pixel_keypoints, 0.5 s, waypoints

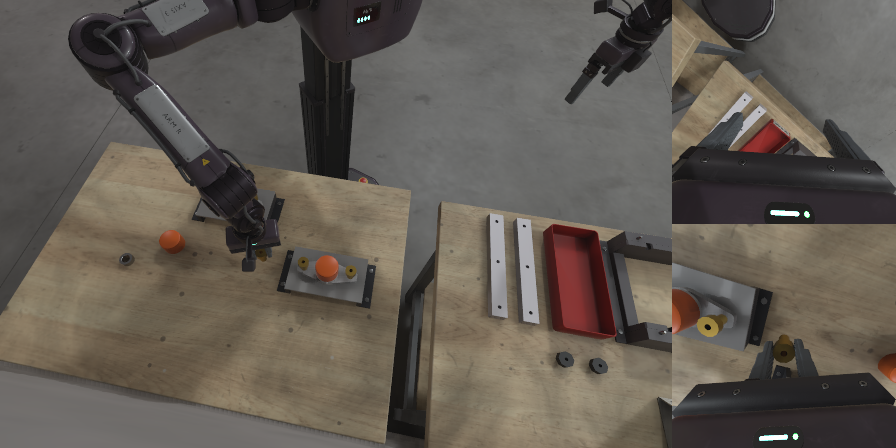R -183 72 847, -2 47 88, -98 16 -10, 27. L 580 -309 785, -1 46 89, 88 -42 23, 110. Base. Camera 896, 1 -46 -89

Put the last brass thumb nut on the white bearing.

R372427564389464557383471555 L792223500 B500500500
